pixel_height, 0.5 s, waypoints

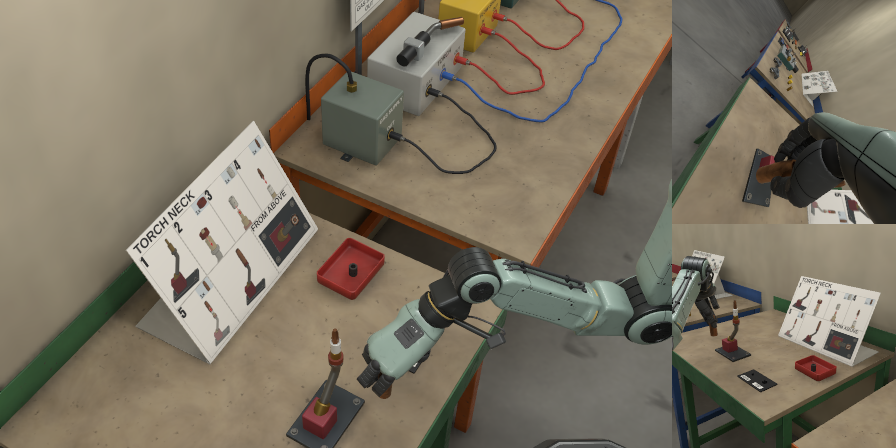R 64 1256 817, -23 95 23, -77 -3 -64, 18, tips 20 37 148, 31 76 150, 8 73 150, -13 52 67. Camera 1434, -1 73 68, 100 2 0

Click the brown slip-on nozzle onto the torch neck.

R344309307500486500485t501514496i499492498m500493497r500500500
